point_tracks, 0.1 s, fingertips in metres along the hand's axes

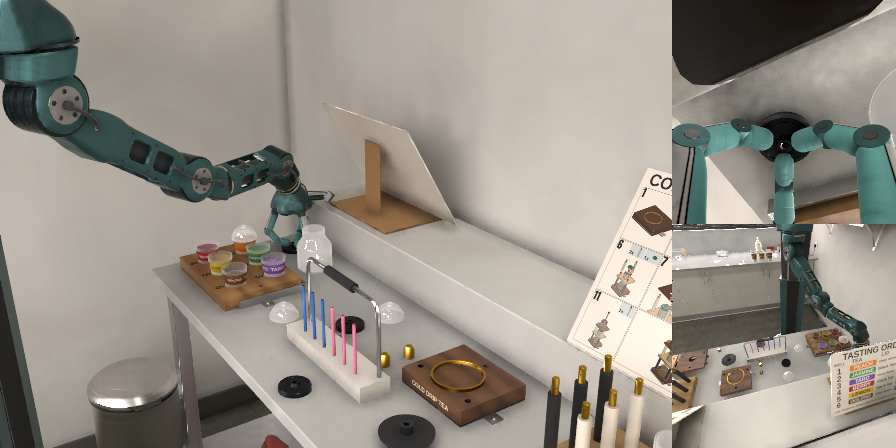R -103 53 1880, 3 93 36, -37 34 -86, 19, tips 0 -20 136, 15 9 135, -14 8 135. Base. Camera 736, -3 -93 -36
0: (290.3, 198.3, 1.837)
1: (296.1, 241.9, 1.897)
2: (289.3, 247.8, 1.863)
3 thumb: (0.000, -0.020, 0.136)
4 index: (0.015, 0.009, 0.135)
5 middle: (-0.014, 0.008, 0.135)
base: (0.000, 0.000, 0.000)

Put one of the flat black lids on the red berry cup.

0: (290.2, 198.9, 1.837)
1: (296.3, 242.2, 1.898)
2: (289.2, 248.5, 1.862)
3 thumb: (0.000, -0.019, 0.136)
4 index: (0.017, 0.010, 0.136)
5 middle: (-0.017, 0.010, 0.136)
